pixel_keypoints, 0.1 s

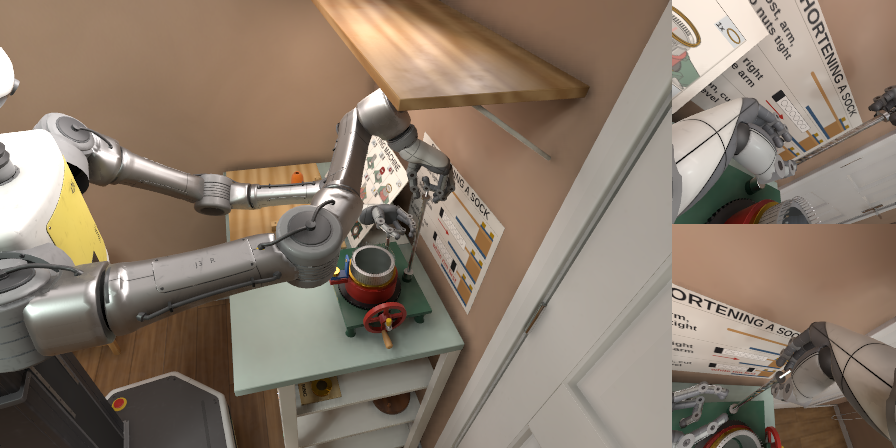R 209 -69 915, 4 76 64, 98 11 -19, 27, tips 15 29 134, 25 72 135, 7 72 136, -11 43 71. L 180 23 1062, 43 61 -67, -90 21 -38, 30, tips 15 -28 134, 26 -74 136, 7 -74 135, -11 -43 71. Base. Camera 898, 4 -75 -66

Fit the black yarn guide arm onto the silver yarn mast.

R597374486582443487600445488t500500500i500500500m500500500r500500500 L544473500558515500574508500t500500500i500500500m500499501r500500500 B500500500
